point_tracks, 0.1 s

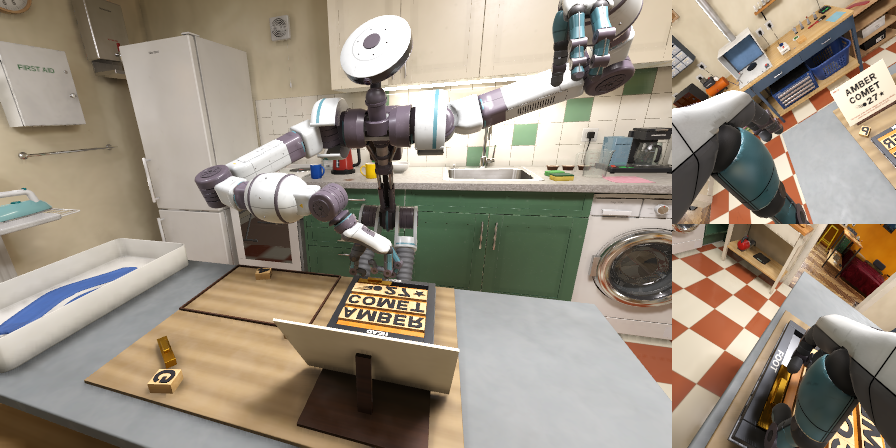R 108 151 870, 5 95 32, 96 5 -28, 28, tips 24 24 133, 24 92 135, 8 55 92. L 440 -283 587, 5 95 32, 31 -32 89, 119, tips 21 14 152, 30 -130 154, 6 -130 154. Base. Camera 1288, -5 -95 -32
0: (373.3, 237.0, 0.831)
1: (365.1, 276.1, 0.877)
2: (382.3, 277.8, 0.863)
3: (0.024, 0.024, 0.133)
4: (0.024, 0.092, 0.135)
5: (0.008, 0.055, 0.092)
10: (581.1, -1.7, 0.548)
11: (556.5, 76.8, 0.649)
12: (583.3, 68.6, 0.524)
13: (0.021, 0.014, 0.152)
14: (0.030, -0.130, 0.154)
15: (0.006, -0.130, 0.154)
base: (0.000, 0.000, 0.000)

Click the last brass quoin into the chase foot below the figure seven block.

0: (371.9, 231.5, 0.824)
1: (363.8, 271.1, 0.870)
2: (381.1, 272.8, 0.855)
4: (0.024, 0.091, 0.135)
10: (581.2, -1.7, 0.548)
11: (556.5, 76.9, 0.649)
12: (583.3, 68.6, 0.524)
